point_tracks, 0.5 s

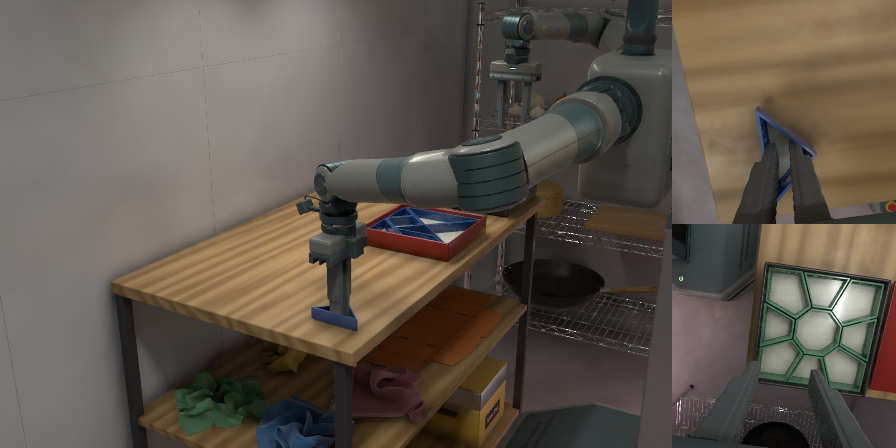R 486 -278 2046, 1 95 32, -84 -16 52, 52. L 7 168 1407, 1 95 32, 54 -28 79, 13. Base. Camera 637, -1 -95 -33
0: (514.1, 78.2, 2.008)
1: (524.2, 123.3, 2.027)
2: (498.8, 120.9, 2.065)
10: (338.0, 252.4, 1.368)
11: (343.3, 308.2, 1.420)
12: (334.0, 314.7, 1.394)
base: (0.000, 0.000, 0.000)

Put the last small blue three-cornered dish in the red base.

0: (513.9, 78.2, 2.008)
1: (524.0, 123.4, 2.028)
2: (498.7, 121.0, 2.065)
10: (338.3, 235.7, 1.360)
11: (344.5, 291.8, 1.415)
12: (333.1, 299.4, 1.383)
